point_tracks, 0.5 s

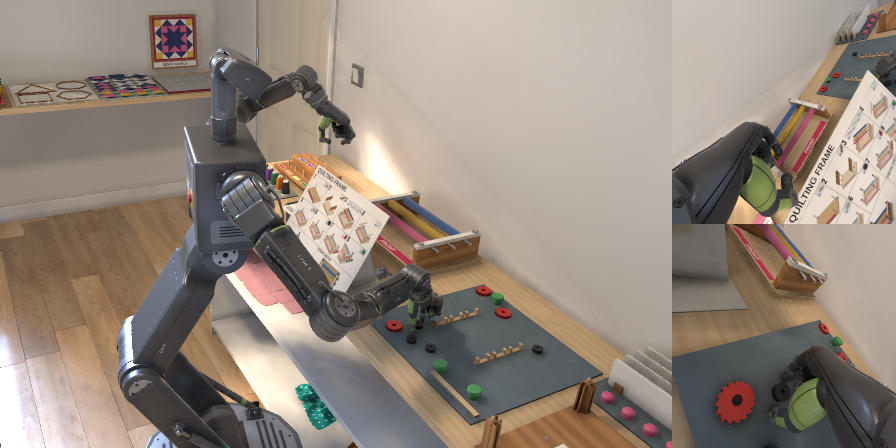R 224 270 1832, -6 89 44, 51 -35 78, 24, tips 15 19 124, 15 74 126, 6 43 74, -10 40 66, -22 39 59. L -1 -241 2055, -6 90 43, -100 -4 -5, 16, tips 17 -26 107, 17 -69 108, 6 -44 74, -10 -40 66, -22 -39 60. Base. Camera 1857, 6 -90 -44
0: (422.1, 284.4, 1.779)
1: (413.5, 325.8, 1.815)
2: (420.3, 318.2, 1.850)
3: (0.015, 0.019, 0.124)
4: (0.015, 0.074, 0.126)
5: (0.006, 0.043, 0.074)
6: (-0.010, 0.040, 0.066)
7: (-0.022, 0.039, 0.059)
10: (336.9, 106.1, 2.003)
11: (328.8, 144.1, 2.054)
12: (340.5, 144.6, 2.055)
13: (0.017, -0.026, 0.107)
14: (0.017, -0.069, 0.108)
15: (0.006, -0.044, 0.074)
16: (-0.010, -0.040, 0.066)
17: (-0.022, -0.039, 0.060)
base: (0.000, 0.000, 0.000)

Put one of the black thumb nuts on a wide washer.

0: (422.4, 283.9, 1.778)
1: (414.3, 324.6, 1.816)
2: (419.9, 318.4, 1.845)
3: (0.015, 0.024, 0.125)
4: (0.015, 0.069, 0.126)
5: (0.006, 0.044, 0.075)
7: (-0.021, 0.039, 0.060)
10: (337.1, 106.2, 2.003)
11: (329.0, 144.2, 2.054)
12: (340.6, 144.7, 2.055)
17: (-0.021, -0.039, 0.059)
